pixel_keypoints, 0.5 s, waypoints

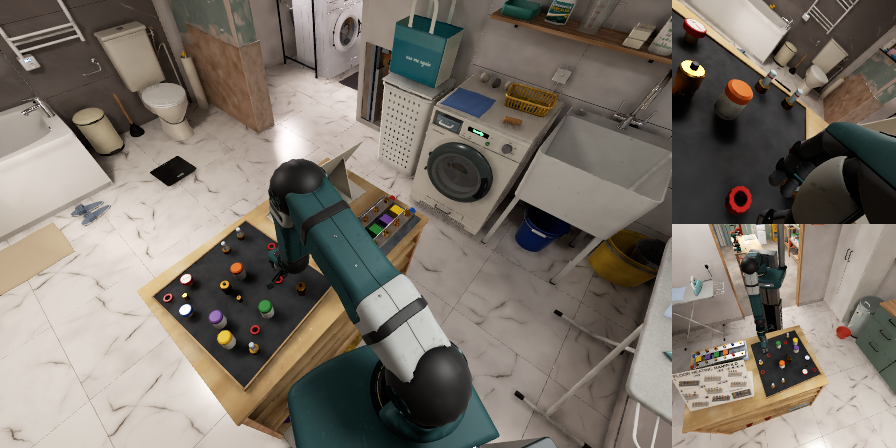R -189 160 1036, 0 61 79, -58 -64 50, 23, tips 15 28 124, 24 66 125, 6 66 125. Base. Head -18 52. Camera 1001, 0 -62 -79

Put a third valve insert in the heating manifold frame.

R390577465403607473397598464t500500500i500500500m500501500 B500500500
